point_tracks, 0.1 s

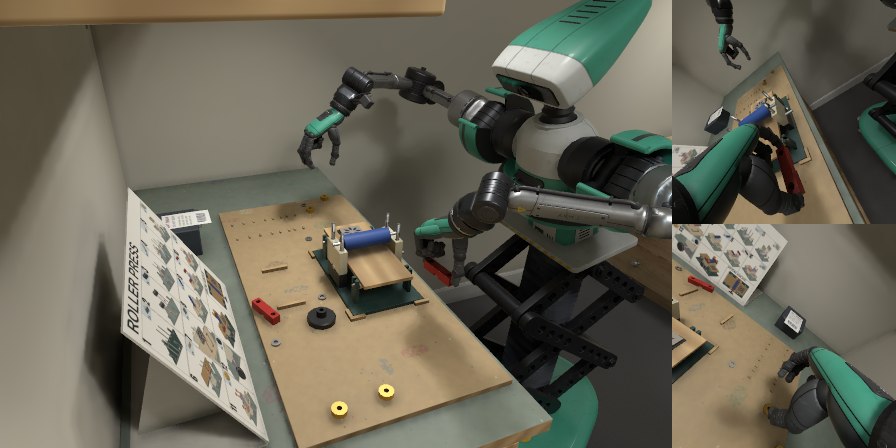R -38 -162 1209, 0 88 47, -94 17 -31, 44, tips 15 17 125, 23 76 125, 6 76 125, -10 40 66, -21 39 60. L 199 84 883, -1 88 47, 48 42 -77, 46, tips 15 -4 124, 15 -87 124, 6 -44 64, -9 -41 57, -21 -40 52. Base. Camera 1415, 1 -88 -47
0: (319.9, 115.6, 1.152)
1: (332.0, 159.6, 1.219)
2: (309.0, 162.6, 1.199)
3: (0.015, 0.017, 0.125)
4: (0.023, 0.076, 0.125)
5: (0.006, 0.076, 0.125)
6: (-0.010, 0.040, 0.066)
7: (-0.021, 0.039, 0.060)
10: (447.2, 210.8, 0.826)
11: (450.8, 275.7, 0.857)
12: (428.0, 258.5, 0.908)
13: (0.015, -0.004, 0.124)
14: (0.015, -0.087, 0.124)
15: (0.006, -0.044, 0.064)
16: (-0.009, -0.041, 0.057)
17: (-0.021, -0.040, 0.052)
base: (0.000, 0.000, 0.000)

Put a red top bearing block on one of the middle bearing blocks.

0: (319.7, 115.7, 1.153)
1: (331.8, 159.6, 1.219)
2: (308.7, 162.6, 1.199)
3: (0.015, 0.018, 0.125)
10: (430.9, 182.6, 0.855)
11: (432.5, 244.8, 0.891)
12: (416.9, 233.0, 0.932)
13: (0.016, -0.025, 0.123)
14: (0.016, -0.067, 0.122)
15: (0.006, -0.045, 0.062)
16: (-0.010, -0.042, 0.056)
17: (-0.021, -0.041, 0.051)
